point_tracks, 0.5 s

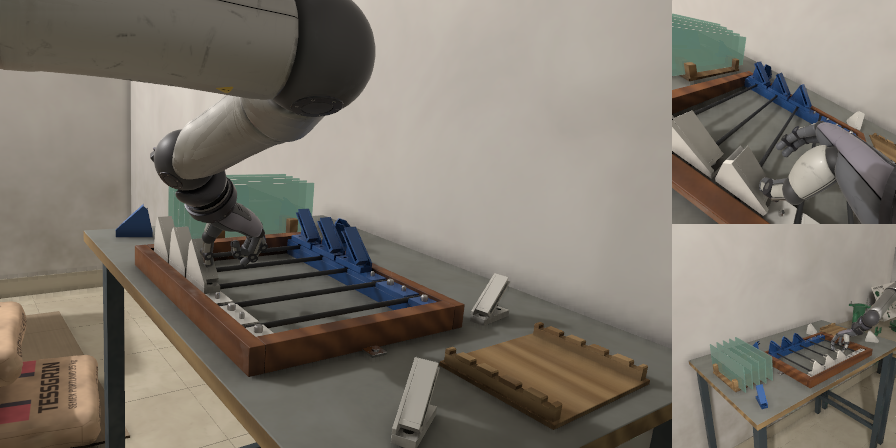R -156 49 823, -32 78 54, 83 -6 56, 39, tips 12 13 104, 20 64 105, 5 65 105, -8 34 55. Base. Camera 1113, 7 -97 -22
0: (245.8, 189.3, 0.757)
1: (206.6, 258.9, 0.806)
2: (245.2, 255.2, 0.839)
3: (0.012, 0.013, 0.104)
4: (0.020, 0.064, 0.105)
5: (0.005, 0.065, 0.105)
6: (-0.008, 0.034, 0.055)
base: (0.000, 0.000, 0.000)

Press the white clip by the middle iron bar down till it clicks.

0: (241.7, 203.7, 0.766)
1: (204.2, 272.0, 0.815)
2: (241.3, 267.9, 0.847)
3: (0.012, 0.014, 0.104)
4: (0.020, 0.065, 0.105)
5: (0.005, 0.064, 0.105)
base: (0.000, 0.000, -0.001)
